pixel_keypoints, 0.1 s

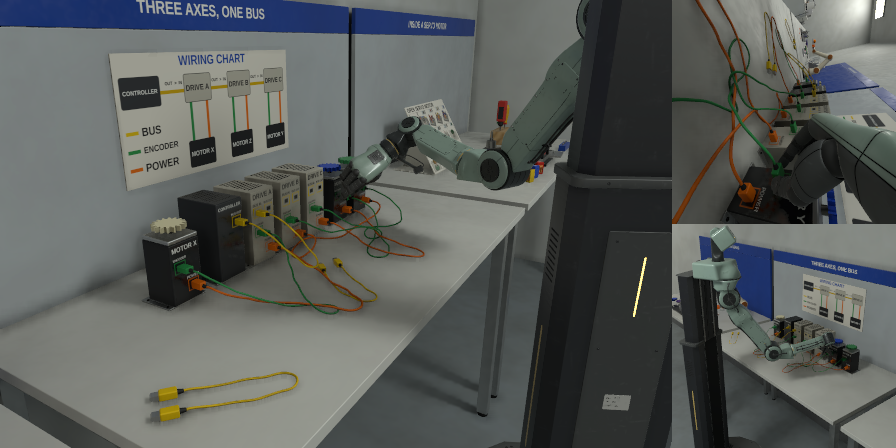R 34 -89 1567, -58 60 56, -54 23 -81, 6, tips 19 38 148, 21 74 150, 8 54 76, -13 52 67. Base. Camera 521, 0 -95 -32

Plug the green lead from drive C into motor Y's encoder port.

R534413501511453499508454503t501508498i501492498m500500500r500500500 B500500500
